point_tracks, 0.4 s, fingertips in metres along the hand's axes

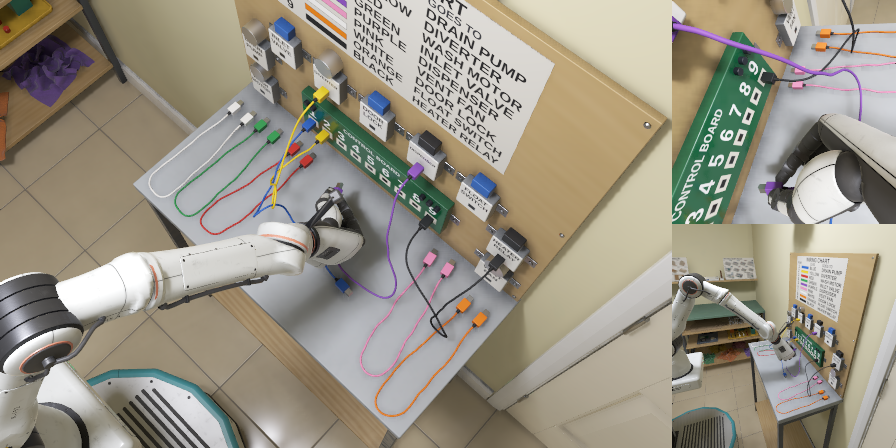R -1 -47 1390, -6 -60 80, 66 58 48, 0, tips 22 52 177, 23 82 178, 10 64 89, -14 61 80, -31 59 72. Base. Camera 1368, -1 -38 -92
0: (338.3, 236.2, 1.295)
1: (331.3, 196.3, 1.386)
2: (337.9, 202.3, 1.395)
3 thumb: (0.022, 0.052, 0.177)
4 index: (0.023, 0.082, 0.178)
5 middle: (0.010, 0.064, 0.089)
6 ring: (-0.014, 0.061, 0.080)
7 little: (-0.031, 0.059, 0.072)
base: (0.000, 0.000, 0.000)

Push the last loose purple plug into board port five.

0: (340.6, 244.9, 1.297)
1: (332.8, 198.2, 1.376)
2: (337.4, 204.5, 1.389)
3 thumb: (0.023, 0.072, 0.170)
4 index: (0.026, 0.063, 0.171)
6 ring: (-0.014, 0.062, 0.079)
7 little: (-0.030, 0.059, 0.072)
